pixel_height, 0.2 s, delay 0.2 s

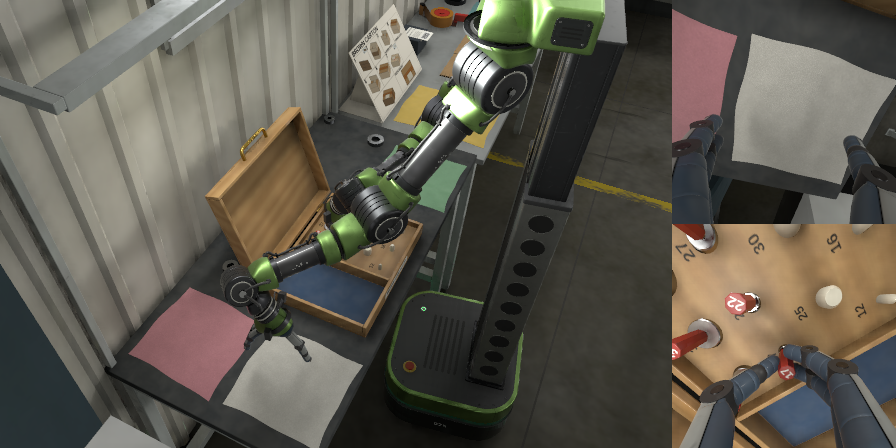R 7 1292 1157, 2 100 -5, 58 -6 -81, 5, tips 0 -12 145, 12 8 146, -12 12 146. L -143 1252 773, 0 100 0, 96 0 -29, 126, tips 0 75 145, 12 -74 147, -12 -74 147. Base. Camera 1357, 0 73 69, 100 0 0

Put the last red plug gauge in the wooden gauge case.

R338241064500500500504t500497500i500502500m500503500 L277348105 B500500500
